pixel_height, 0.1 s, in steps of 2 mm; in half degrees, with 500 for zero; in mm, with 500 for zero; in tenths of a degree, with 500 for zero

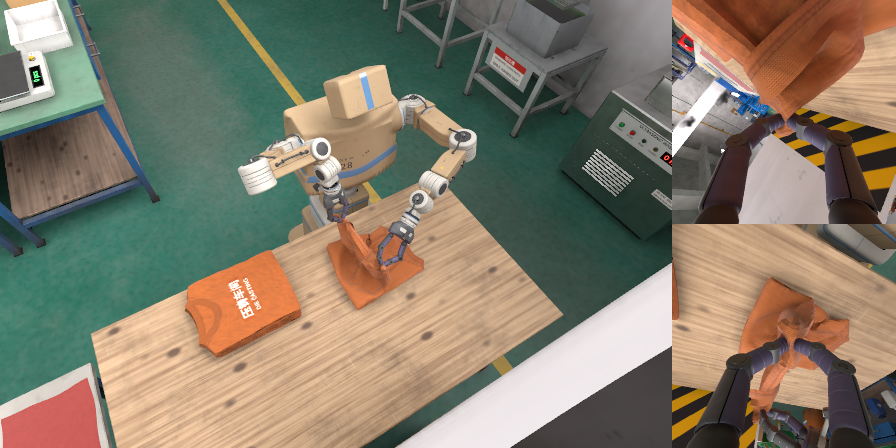R 24 1181 804, 18 97 -15, 65 0 76, 3, tips 0 -1 145, 0 18 145. L 170 1181 633, -52 51 -68, 80 56 -20, 0, tips 0 10 145, 0 -6 146. Base. Camera 2178, 1 83 55, 100 -1 0

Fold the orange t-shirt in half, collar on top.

R339222485499500503498t500530477i500455471 L383264485500500498500t500469480i500543464
